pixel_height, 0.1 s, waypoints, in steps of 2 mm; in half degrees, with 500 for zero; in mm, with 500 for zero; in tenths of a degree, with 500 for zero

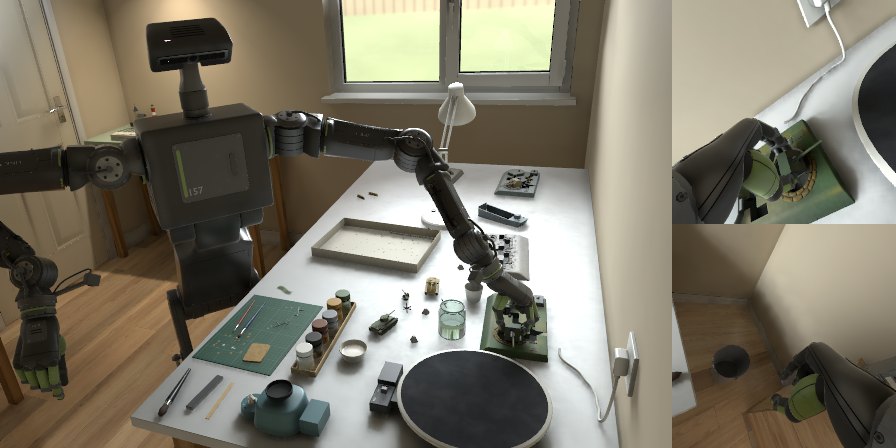R -569 665 811, 0 100 1, 27 1 -96, 12, tips 15 28 124, 15 66 125, 7 43 74, -10 40 66, -22 39 59. L 364 772 1063, -1 100 -3, -95 0 30, 28, tips 14 -24 124, 23 -67 125, 7 -67 125, -10 -43 56, -22 -42 51. Base. Camera 1567, -3 41 91, 100 7 0

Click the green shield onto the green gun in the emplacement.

R060386451500500500501t500500500i500500500m500500500r500500500l500500500 L512326397500501500485t503466487i499519493m499517493r500500499l501501501 B500500500
